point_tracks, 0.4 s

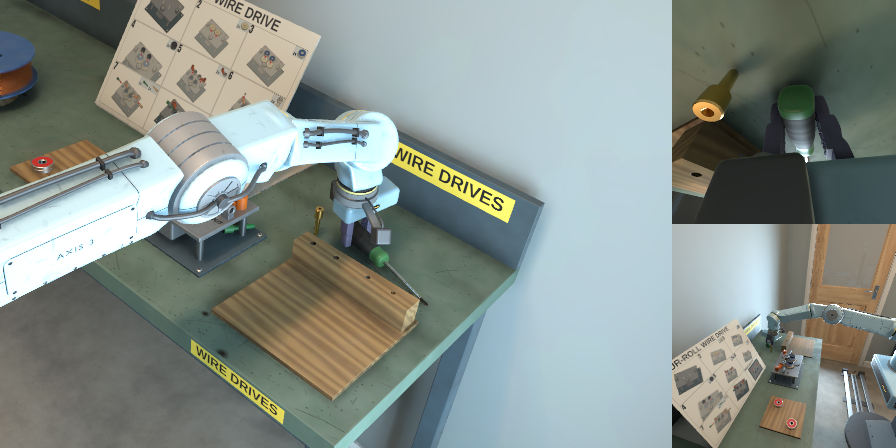R 21 22 1169, -9 74 67, 80 -34 49, 29. Base. Camera 707, 14 -80 -59
0: (356.4, 178.7, 1.088)
1: (336.0, 241.6, 1.157)
2: (359.7, 231.1, 1.181)
base: (0.000, 0.000, 0.000)

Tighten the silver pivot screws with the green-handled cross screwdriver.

0: (356.2, 182.7, 1.091)
1: (342.1, 241.9, 1.167)
2: (352.3, 237.4, 1.177)
